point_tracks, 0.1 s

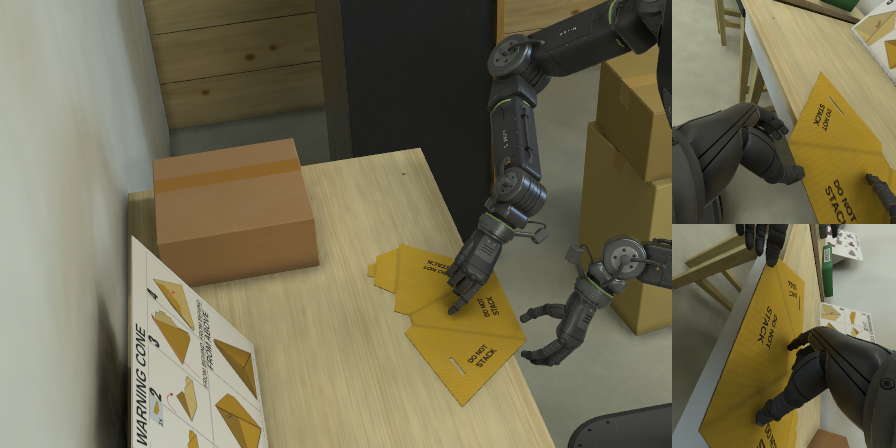R 210 117 1729, -48 60 64, -28 58 -76, 62, tips 11 -12 103, 12 90 103, 5 37 63, -8 34 56, -18 32 51. L 314 184 1637, -75 28 60, 0 -91 42, 48, tips 13 -9 104, 18 -69 105, 3 -69 105, -10 -70 102, -23 -72 92. Base. Camera 1144, -8 -80 -59
0: (497.0, 249.9, 1.653)
1: (461.2, 275.9, 1.761)
2: (452.3, 306.2, 1.698)
3: (0.011, -0.012, 0.103)
4: (0.012, 0.090, 0.103)
5: (0.005, 0.037, 0.063)
6: (-0.008, 0.034, 0.056)
7: (-0.018, 0.032, 0.051)
10: (593.5, 319.4, 1.566)
11: (525.2, 315.8, 1.651)
12: (528.5, 355.5, 1.623)
13: (0.013, -0.009, 0.104)
14: (0.018, -0.069, 0.105)
15: (0.003, -0.069, 0.105)
16: (-0.010, -0.070, 0.102)
17: (-0.023, -0.072, 0.092)
base: (0.000, 0.000, 0.000)

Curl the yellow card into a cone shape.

0: (496.5, 251.5, 1.655)
1: (460.1, 280.0, 1.757)
2: (452.8, 304.7, 1.706)
3: (0.016, -0.009, 0.104)
4: (0.015, 0.084, 0.105)
5: (0.006, 0.036, 0.062)
6: (-0.009, 0.033, 0.056)
10: (583.5, 314.9, 1.573)
11: (515.8, 314.0, 1.658)
12: (519.5, 353.0, 1.626)
14: (0.018, -0.070, 0.105)
